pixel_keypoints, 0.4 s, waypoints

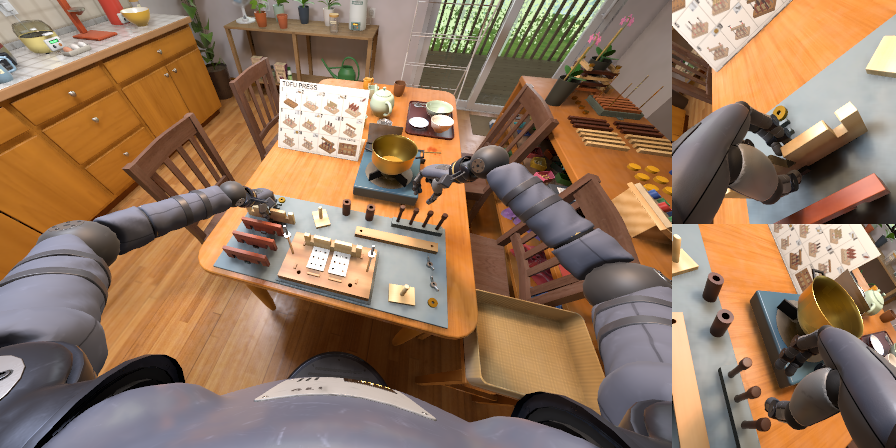R 278 -90 709, 0 59 81, -50 -70 51, 34, tips 15 22 125, 24 71 125, 6 71 126, -10 40 66, -21 39 59. L -248 -44 839, 0 60 80, -26 77 -58, 24, tips 15 -26 124, 24 -65 126, 7 -65 125, -10 -40 66, -21 -39 59. Base. Camera 700, 0 -59 -81

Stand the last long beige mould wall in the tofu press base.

R600411500591463503581449496t500500500i500500501m500500500r500499500l500500500 L426449510432488514436479505t500495500i500510500m500508500r500500500l500500500
